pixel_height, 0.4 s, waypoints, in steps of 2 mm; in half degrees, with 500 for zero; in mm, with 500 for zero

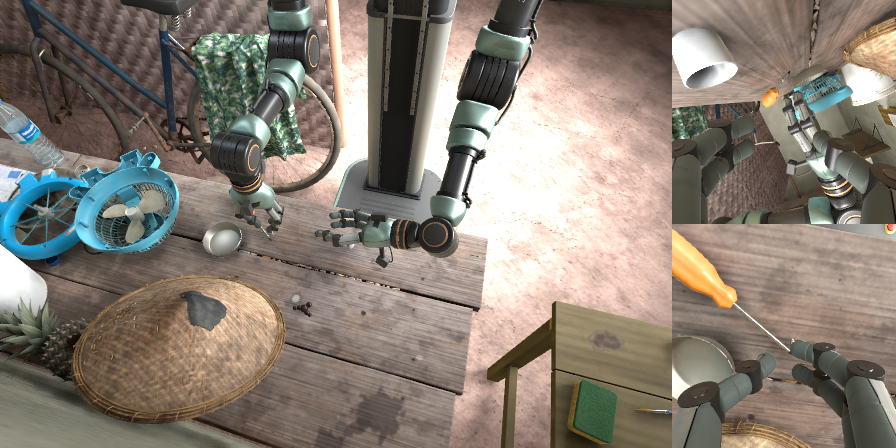R -217 741 473, -1 100 0, 100 1 -9, 13, tips 0 -16 146, 12 14 147, -12 14 147. L -62 716 440, -91 27 31, -40 -49 -77, 50, tips 0 34 146, 12 -33 146, -12 -33 147. Camera 1497, -6 85 53, 100 7 0

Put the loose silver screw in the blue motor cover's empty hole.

R267221377500519498501t500500500i500500500m500501501 L329226391500500500501t500500500i500500500m500500499
